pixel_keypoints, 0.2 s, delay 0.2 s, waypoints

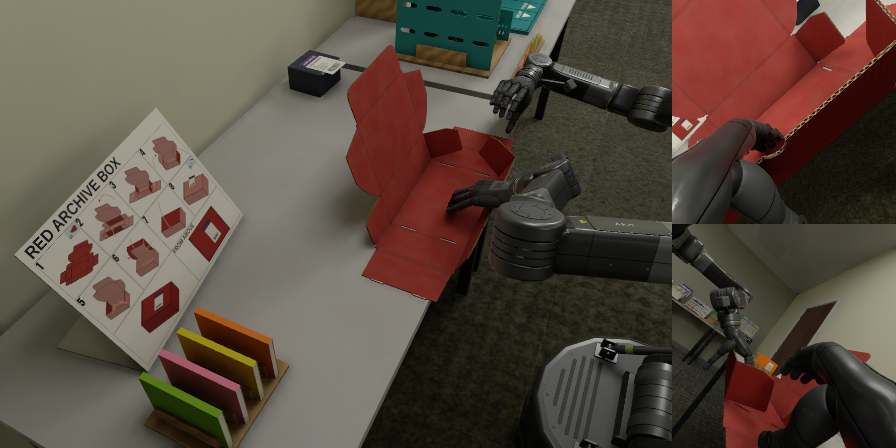R 424 -253 1379, -43 90 -7, -34 -23 -91, 71, tips 15 4 124, 21 88 125, 4 92 125, -13 93 122, -28 97 106. L 317 -15 1244, -12 64 76, 81 50 -30, 96, tips 15 13 123, 21 -106 124, 4 -106 126, -12 -107 122, -28 -105 102. Base. Camera 1647, -3 -72 -69

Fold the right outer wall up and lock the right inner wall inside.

R715303515687366504684347529t500517500i500486500m500481500r500480500l501484503 L656436506663511504619476505t500500500i500501500m502501501r500500500l500500500 B500500500
